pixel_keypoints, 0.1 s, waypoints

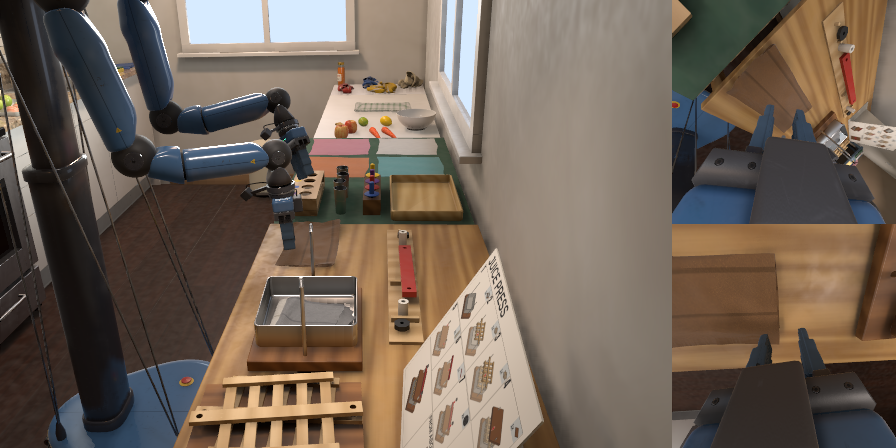R -118 43 1506, 11 93 36, 7 35 -93, 40. L -88 -145 1709, 36 93 -4, 51 -24 -82, 29. Base. Camera 709, -3 -92 -40

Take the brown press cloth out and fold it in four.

R450457498456516502453533498 L455363497473417495466425501 B500500500
